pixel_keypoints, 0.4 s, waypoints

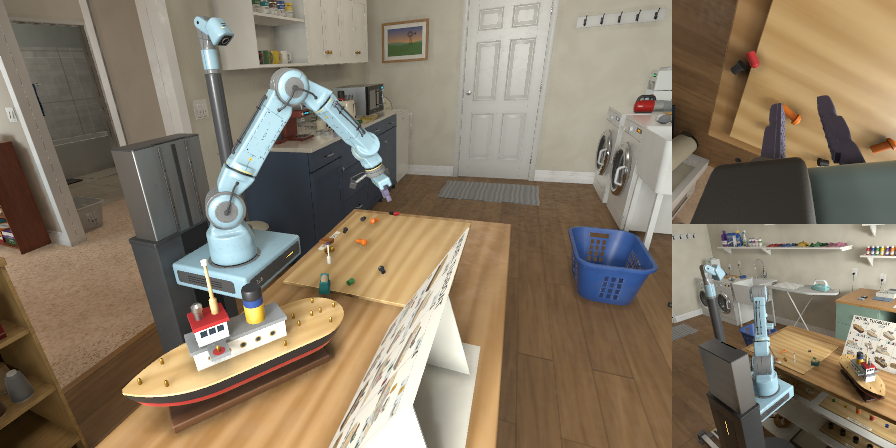R 178 -106 1351, 40 81 42, 20 37 -91, 31. Base. Camera 1390, -6 -92 -39

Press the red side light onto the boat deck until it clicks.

R544430558552465558558471561 B500500500
